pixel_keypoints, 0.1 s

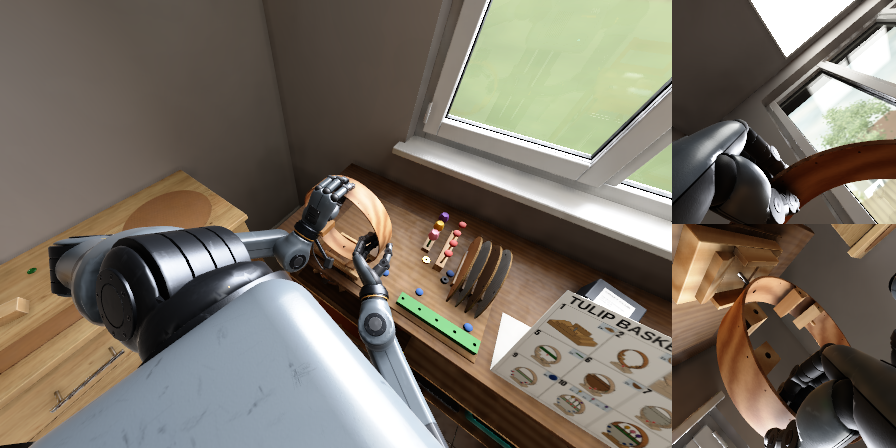R 125 57 607, 61 -68 40, -76 -37 53, 18, tips 17 29 124, 25 63 125, 6 64 125, -14 64 121. L 31 -92 573, 62 -59 51, -8 60 80, 0, tips 17 -39 123, 24 -54 124, 6 -53 124, -13 -49 120. Base. Head 48 51. Camera 743, 0 -63 -78

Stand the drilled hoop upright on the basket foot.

R521578505551531509542524501t500507498i500495498m500498499r500498500 L480485498510449499511441499t506462477i498524487m500511494r500504498 B500500500
